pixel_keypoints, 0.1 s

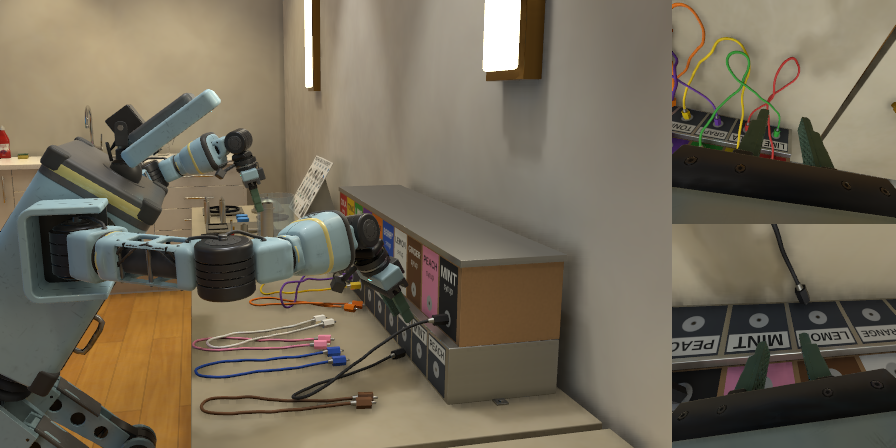R 135 183 1386, 46 80 38, -44 -16 88, 38. L -236 -52 2046, 26 94 23, -21 -18 96, 38. Base. Camera 557, -1 -98 -19

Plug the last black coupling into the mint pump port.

R537582523568651527552639525 L411417500 B500500500
